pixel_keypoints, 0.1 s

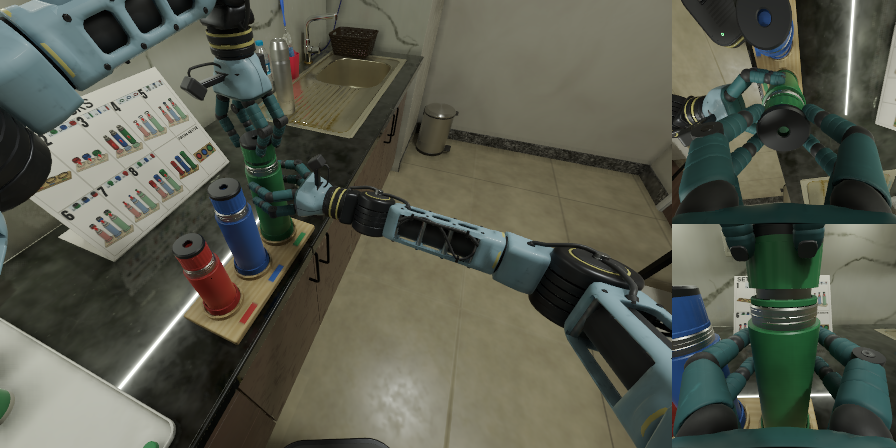R -136 -83 546, -92 -29 26, 39 -68 62, 60, tips 19 -38 131, 19 38 131, -19 38 131, -19 -38 131. L -141 -148 479, 0 68 73, -84 -40 37, 37, tips 19 26 130, 19 -27 130, -19 -28 130, -19 27 130. Base. Camera 1367, 0 -68 -74

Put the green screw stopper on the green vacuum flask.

R485461501422452510440423493t500524494i500462488m500462488r500536489 L401263503418366508421383497t500486496i500522493m500523493r500478493 B500500500
